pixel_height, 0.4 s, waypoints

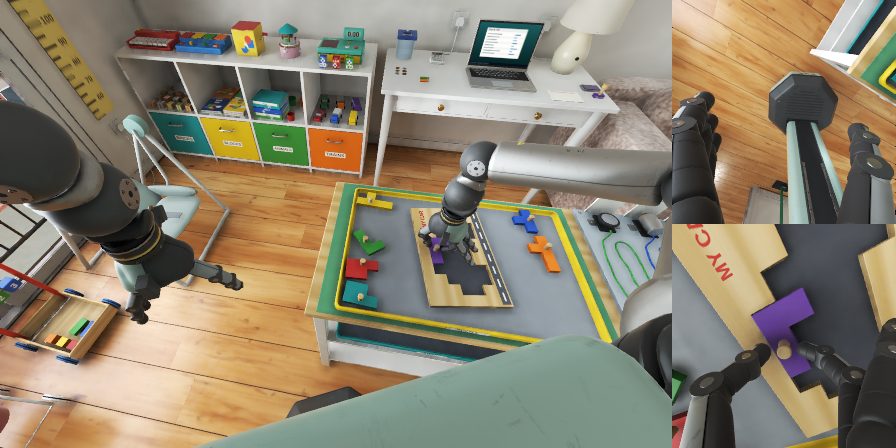R 288 645 425, 7 99 9, 91 -3 -41, 26, tips 0 -22 145, 23 95 135, 0 21 146, -23 95 135. L -248 435 190, 0 100 0, 97 0 25, 126, tips 0 76 145, 23 -74 147, 0 -74 147, -23 -74 147. Base. Camera 692, 0 79 61, 100 0 0

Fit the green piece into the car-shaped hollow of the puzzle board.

R435238078499501500501t500500500i500504496m500501500r500504496 L189293256500500500500 B500500500
